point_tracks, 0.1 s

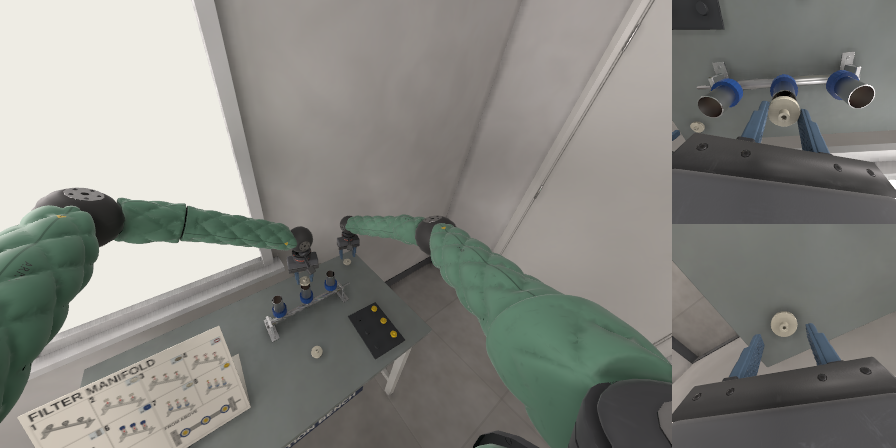R 63 171 1212, 0 81 59, -96 16 -22, 60. L -124 221 891, -1 81 59, -96 15 -22, 41. Base. Camera 1711, 0 -81 -59
0: (347.3, 237.5, 1.142)
1: (353.5, 253.2, 1.221)
2: (339.5, 256.0, 1.204)
10: (301.3, 256.7, 0.821)
11: (296.0, 280.1, 0.884)
12: (311.3, 277.0, 0.898)
base: (0.000, 0.000, 0.000)

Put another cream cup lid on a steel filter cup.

0: (347.1, 239.3, 1.149)
1: (353.3, 254.8, 1.228)
2: (339.4, 257.5, 1.211)
10: (301.2, 259.2, 0.828)
11: (297.5, 281.9, 0.893)
12: (310.2, 279.1, 0.904)
